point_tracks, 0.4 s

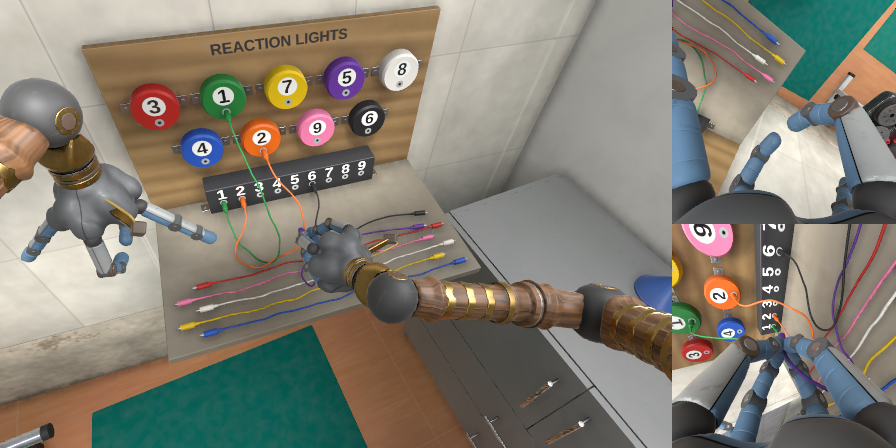R -55 31 876, -51 -30 80, -43 90 7, 1, tips 0 -11 180, 10 0 179, 0 10 179, -11 1 180. L -365 48 708, -4 64 77, 16 76 -63, 19, tips 0 19 163, 145 0 158, 0 -19 162, -146 0 158. Base. Camera 821, 4 -64 -77
0: (338.2, 258.3, 0.780)
1: (311.3, 232.9, 0.876)
2: (307.1, 241.8, 0.877)
3: (0.000, -0.011, 0.180)
4: (0.010, 0.000, 0.179)
5: (0.000, 0.010, 0.179)
6: (-0.011, 0.001, 0.180)
10: (96.6, 203.9, 0.616)
11: (122.8, 259.9, 0.696)
12: (126.5, 241.9, 0.720)
13: (0.000, 0.019, 0.163)
14: (0.145, 0.000, 0.158)
15: (0.000, -0.019, 0.162)
16: (-0.146, 0.000, 0.158)
base: (0.000, 0.000, 0.000)

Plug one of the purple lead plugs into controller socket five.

0: (347.4, 265.0, 0.807)
1: (330.2, 231.9, 0.903)
2: (324.9, 238.8, 0.907)
3: (0.000, -0.001, 0.174)
4: (-0.004, 0.000, 0.172)
5: (0.000, -0.003, 0.172)
6: (0.004, 0.000, 0.172)
10: (96.5, 204.0, 0.616)
11: (122.8, 260.0, 0.696)
12: (126.4, 242.1, 0.720)
13: (0.000, 0.019, 0.162)
14: (0.147, 0.000, 0.156)
16: (-0.145, 0.000, 0.158)
